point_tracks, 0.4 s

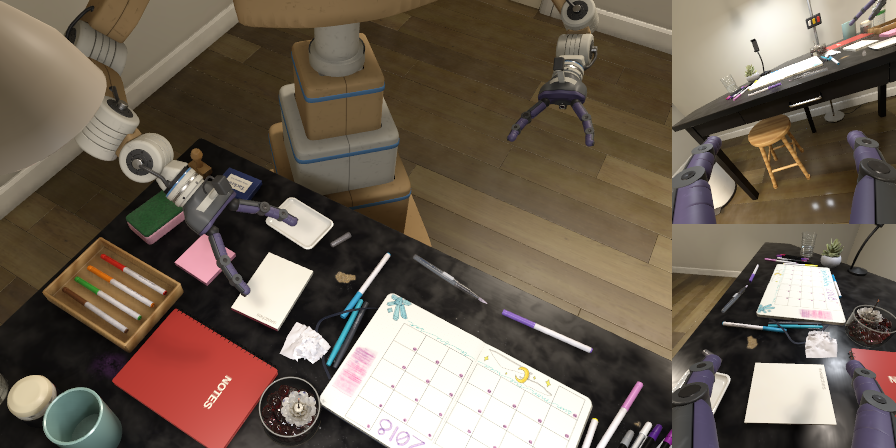R -111 45 936, 75 63 20, -45 72 -53, 126, tips 0 -74 146, 0 74 147. L 426 -172 1157, -36 85 -38, -85 -13 51, 126, tips 0 75 146, 0 -74 147. Camera 874, 0 -60 -80
0: (206.2, 204.0, 0.912)
1: (288.3, 218.9, 0.975)
2: (241.3, 286.4, 0.897)
3: (0.000, -0.074, 0.146)
4: (0.000, 0.074, 0.147)
10: (562.3, 90.2, 1.202)
11: (512.4, 134.4, 1.194)
12: (588.8, 138.7, 1.120)
13: (0.000, 0.075, 0.146)
14: (0.000, -0.074, 0.147)

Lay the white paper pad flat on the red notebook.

0: (209.6, 216.3, 0.938)
1: (289.4, 230.1, 1.001)
2: (243.7, 296.6, 0.923)
10: (557.6, 102.4, 1.228)
11: (508.8, 145.7, 1.220)
12: (583.3, 150.7, 1.145)
